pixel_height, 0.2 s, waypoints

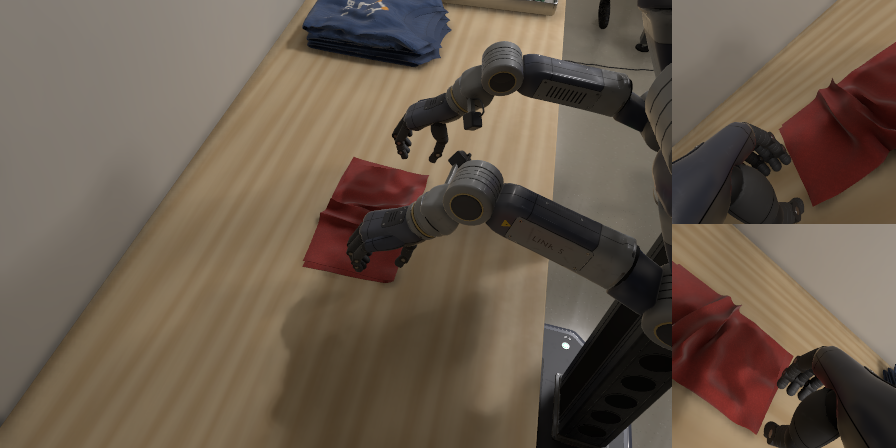R 146 708 785, -2 100 1, -96 -2 29, 40, tips 15 19 125, 21 74 125, 4 74 126, -13 75 121, -28 76 109. L 60 709 533, -2 100 1, 95 2 -31, 40, tips 15 -19 124, 21 -74 125, 4 -74 125, -12 -75 121, -28 -77 109. Base. Camera 778, -2 76 65, 100 3 0

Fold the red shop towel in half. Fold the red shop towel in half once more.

R418164049501504502501t500500500m500500500l500500500 L384258049500496502501t500500500l500500500 B500500500
